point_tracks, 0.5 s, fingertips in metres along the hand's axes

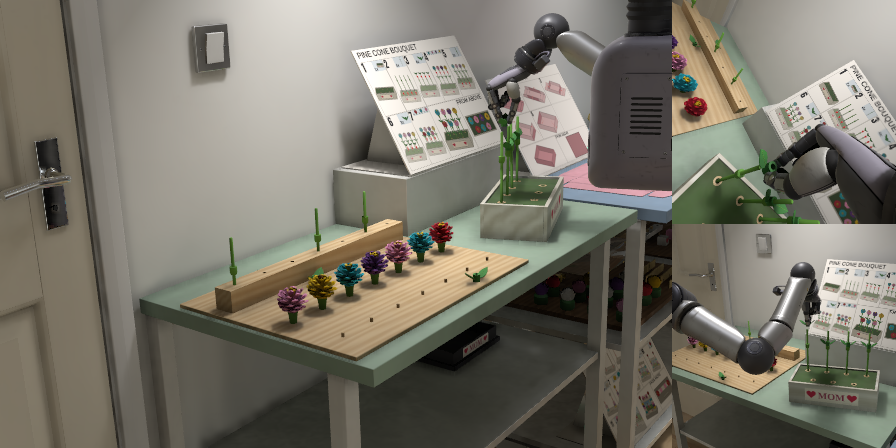R 347 -220 1815, 5 96 28, -92 -6 39, 3, tips 13 25 105, 14 43 105, 6 37 56, -8 34 50. Base. Camera 1311, -5 -96 -27
0: (501.0, 59.4, 1.781)
1: (506.4, 117.6, 1.810)
2: (495.5, 117.4, 1.819)
3 thumb: (0.013, 0.025, 0.105)
4 index: (0.014, 0.043, 0.105)
5 middle: (0.006, 0.037, 0.056)
6 ring: (-0.008, 0.034, 0.050)
base: (0.000, 0.000, 0.000)

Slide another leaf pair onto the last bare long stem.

0: (502.6, 64.8, 1.788)
1: (503.7, 123.4, 1.813)
2: (494.3, 122.7, 1.821)
3 thumb: (0.014, 0.031, 0.103)
4 index: (0.014, 0.041, 0.105)
5 middle: (0.006, 0.037, 0.057)
